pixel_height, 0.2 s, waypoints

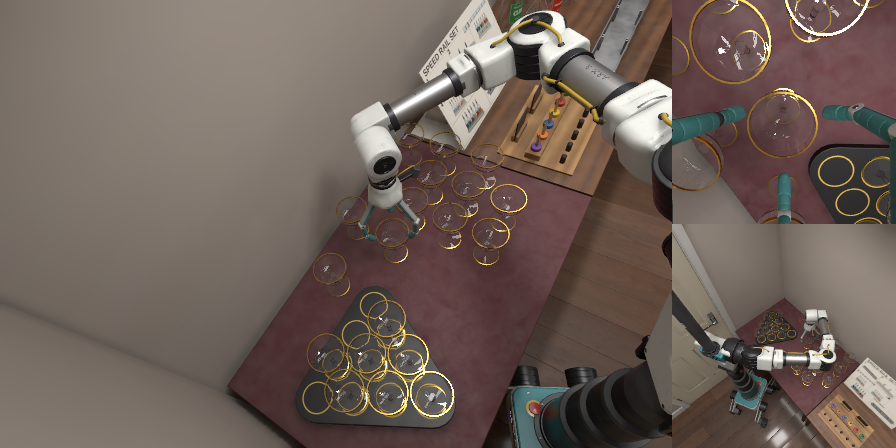R -46 922 556, 0 100 0, -4 0 -100, 94, tips 0 -53 199, 46 27 199, -46 27 199. Base. Camera 1069, -17 83 53, 98 20 0

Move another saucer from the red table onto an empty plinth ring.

R391228133500500500505t500498500i502501500m497501500 B500500500
